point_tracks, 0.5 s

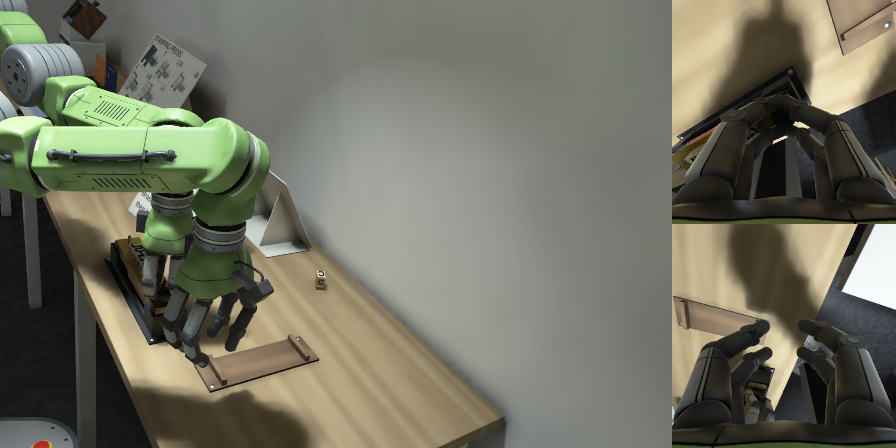R -165 153 733, -18 89 43, -61 24 -75, 30, tips 18 -23 147, 18 23 147, -18 23 146, -18 -23 147. L -271 108 900, -19 88 43, 4 44 -90, 0, tips 20 1 144, 18 -6 147, -18 -2 144, -18 4 146. Base. Camera 600, 18 -89 -43
0: (215.5, 261.8, 0.681)
1: (221.9, 333.6, 0.751)
2: (191.9, 348.9, 0.714)
3: (0.018, -0.023, 0.147)
4: (0.018, 0.023, 0.147)
5: (-0.018, 0.023, 0.146)
6: (-0.018, -0.023, 0.147)
10: (169.6, 224.0, 0.848)
11: (163.4, 294.1, 0.891)
12: (166.4, 287.2, 0.909)
13: (0.020, 0.001, 0.144)
14: (0.018, -0.006, 0.147)
15: (-0.018, -0.002, 0.144)
16: (-0.018, 0.004, 0.146)
base: (0.000, 0.000, 0.000)

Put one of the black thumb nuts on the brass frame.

0: (215.5, 261.8, 0.681)
1: (221.9, 333.6, 0.751)
2: (191.8, 348.9, 0.714)
10: (169.1, 224.4, 0.848)
11: (158.3, 292.1, 0.894)
12: (170.8, 290.0, 0.905)
13: (0.018, -0.008, 0.140)
14: (0.018, 0.015, 0.136)
15: (-0.018, 0.011, 0.138)
16: (-0.018, -0.012, 0.137)
